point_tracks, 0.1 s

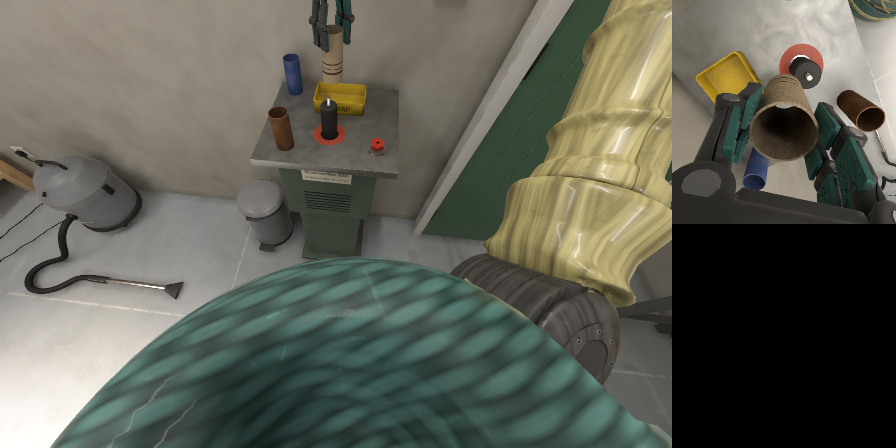R -9 -451 582, 0 50 87, -80 52 -30, 51. Base. Head -23 60. Camera 1411, 0 -50 -87
0: (330.2, -36.0, 0.478)
1: (342.8, 31.1, 0.592)
2: (318.9, 39.6, 0.571)
base: (0.000, 0.000, 0.000)
head: (-0.401, 1.050)

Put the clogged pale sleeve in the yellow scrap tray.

0: (336.4, -42.3, 0.505)
1: (345.9, 23.4, 0.618)
2: (326.4, 30.2, 0.600)
head: (-0.401, 1.048)
